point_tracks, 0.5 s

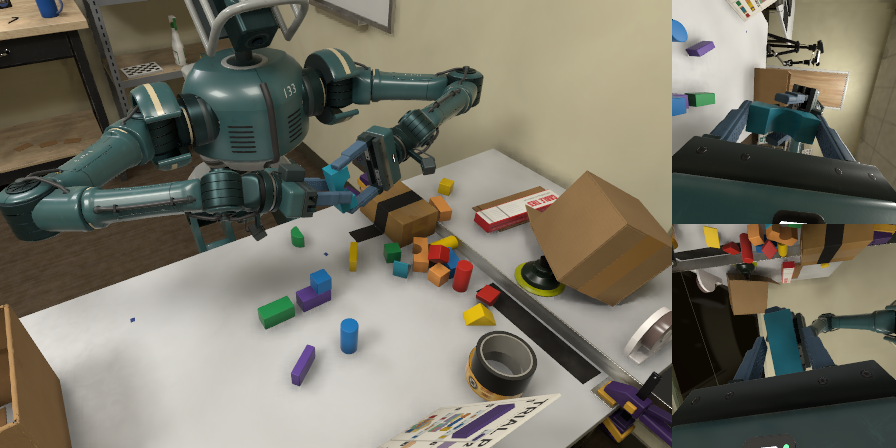R 1 -59 816, 85 -5 53, -50 -43 75, 50. L 18 -67 813, -68 59 -44, -25 -75 -61, 85. Base. Camera 744, 0 -78 -63
0: (273.8, 191.0, 0.752)
1: (345.4, 197.6, 0.790)
2: (325.8, 182.8, 0.843)
10: (387.3, 150.8, 0.866)
11: (337.7, 160.9, 0.781)
12: (351.6, 208.3, 0.846)
base: (0.000, 0.000, 0.000)

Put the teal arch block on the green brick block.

0: (277.3, 191.0, 0.756)
1: (342.6, 193.3, 0.808)
2: (334.1, 186.9, 0.831)
10: (387.2, 150.8, 0.866)
11: (338.3, 163.1, 0.784)
12: (351.0, 206.2, 0.843)
